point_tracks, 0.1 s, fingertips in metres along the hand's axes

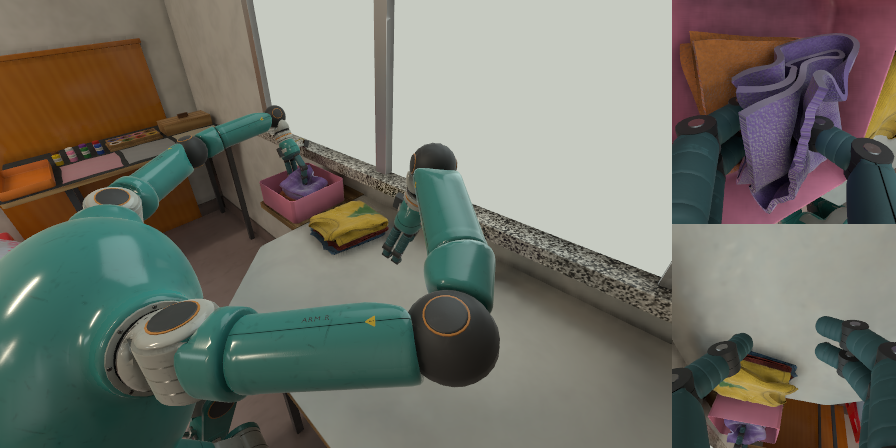R 146 47 737, -6 61 79, -64 58 -50, 49, tips 0 -34 145, 12 32 147, -12 33 147. L -114 -147 1163, 39 91 14, 51 -9 -86, 7, tips 0 12 144, 12 -12 146, -12 -12 146. Base. Camera 598, -8 -83 -56
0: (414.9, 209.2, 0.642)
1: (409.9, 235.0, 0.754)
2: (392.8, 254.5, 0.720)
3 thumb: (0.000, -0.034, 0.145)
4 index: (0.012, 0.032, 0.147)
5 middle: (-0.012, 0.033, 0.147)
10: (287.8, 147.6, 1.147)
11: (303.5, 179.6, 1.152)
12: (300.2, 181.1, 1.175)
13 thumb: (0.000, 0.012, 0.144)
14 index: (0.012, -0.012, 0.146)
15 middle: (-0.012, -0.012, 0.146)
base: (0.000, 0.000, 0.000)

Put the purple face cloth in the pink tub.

0: (414.9, 209.1, 0.642)
1: (409.9, 234.9, 0.754)
2: (392.7, 254.4, 0.720)
10: (288.8, 146.3, 1.137)
11: (302.7, 179.6, 1.158)
12: (299.9, 180.1, 1.174)
13 thumb: (0.000, 0.007, 0.142)
14 index: (0.012, -0.007, 0.144)
15 middle: (-0.012, -0.007, 0.144)
